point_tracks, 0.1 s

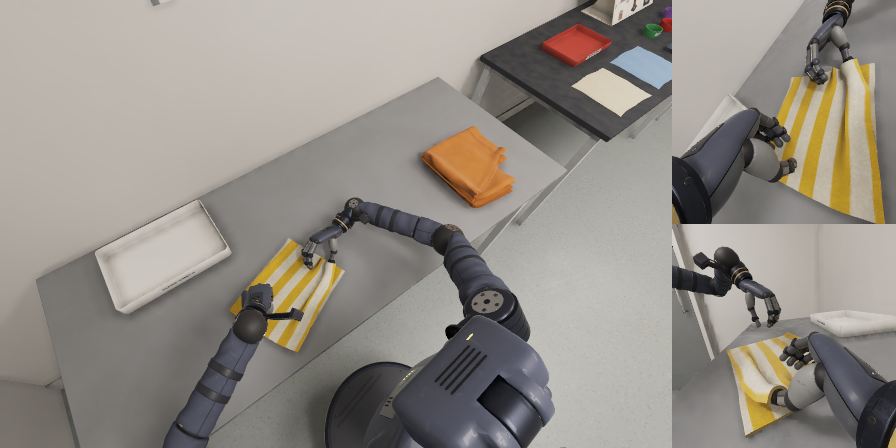R -51 132 1064, -14 99 7, -89 -10 -44, 47, tips 15 16 125, 21 78 125, 4 78 125, -12 78 122, -28 80 110. L -189 232 943, 0 51 86, 16 85 -51, 26, tips 15 -26 125, 21 -68 126, 4 -67 126, -13 -67 122, -28 -69 109. Base. Camera 1817, 0 -52 -86
0: (324.2, 227.4, 1.056)
1: (328.5, 265.0, 1.079)
2: (309.1, 264.1, 1.050)
3: (0.015, 0.016, 0.125)
4: (0.021, 0.078, 0.125)
5: (0.004, 0.078, 0.125)
6: (-0.012, 0.078, 0.122)
7: (-0.028, 0.080, 0.110)
10: (260.0, 290.9, 0.840)
11: (268.6, 313.4, 0.931)
12: (267.5, 297.5, 0.954)
13: (0.015, -0.026, 0.125)
14: (0.021, -0.068, 0.126)
15: (0.004, -0.067, 0.126)
16: (-0.013, -0.067, 0.122)
17: (-0.028, -0.069, 0.109)
base: (0.000, 0.000, 0.000)

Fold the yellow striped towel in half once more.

0: (324.1, 227.1, 1.050)
1: (326.5, 264.4, 1.081)
2: (307.4, 263.3, 1.048)
3: (0.015, 0.015, 0.124)
7: (-0.028, 0.081, 0.110)
10: (260.0, 290.9, 0.840)
11: (268.6, 313.5, 0.931)
12: (267.6, 297.5, 0.955)
14: (0.021, -0.068, 0.125)
